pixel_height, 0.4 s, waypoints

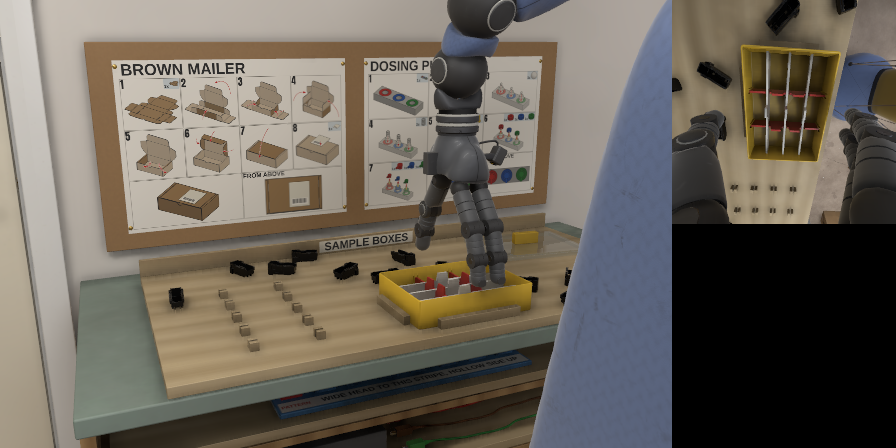R 169 270 874, 0 100 -1, 36 -1 -93, 152, tips 0 -92 176, 15 90 178, -15 90 178. Base. Camera 364, 0 25 97, 100 1 0

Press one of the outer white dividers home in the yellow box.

R478267091t500500500i500500500m500500500 B500500500
